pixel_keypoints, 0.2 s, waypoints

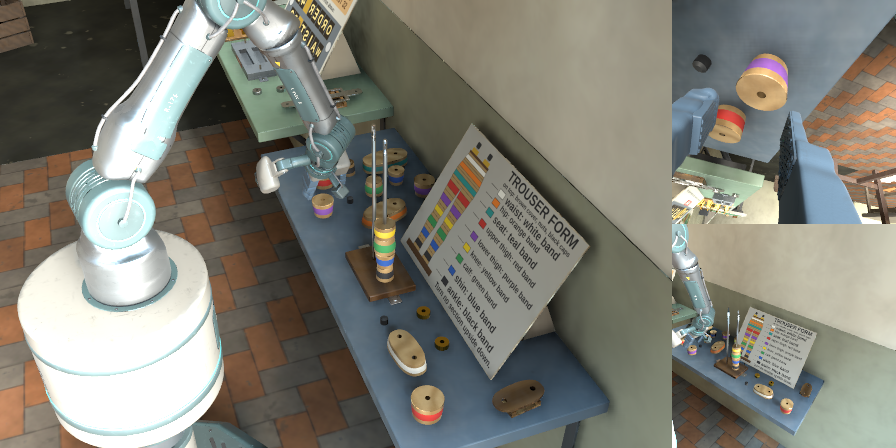R -57 -73 1707, -19 38 91, -92 25 -30, 57. Base. Camera 1041, -4 -80 -60

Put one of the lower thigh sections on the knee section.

R483416501490444501457458501 B500500500
